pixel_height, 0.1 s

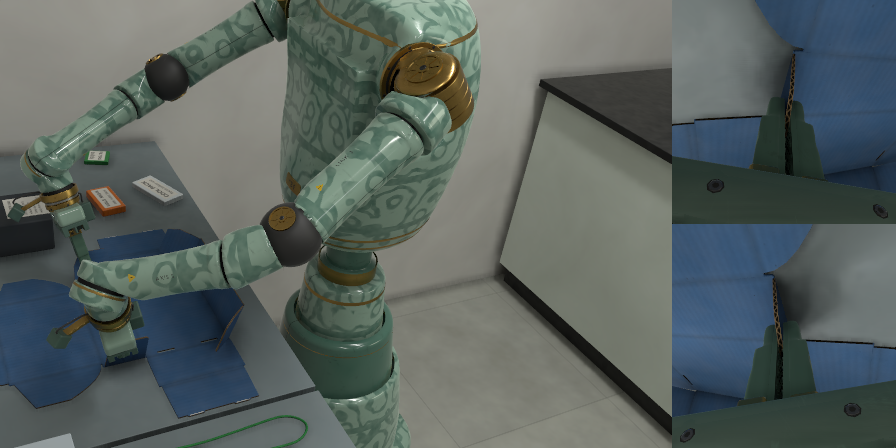R -378 895 1225, 35 92 -20, -44 34 83, 2. L -254 895 990, 3 92 40, -44 -35 83, 2. Base. Camera 945, 6 52 85, 99 -12 0

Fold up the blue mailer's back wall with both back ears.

R087260049492500506498 L123347051501500510498 B500500500
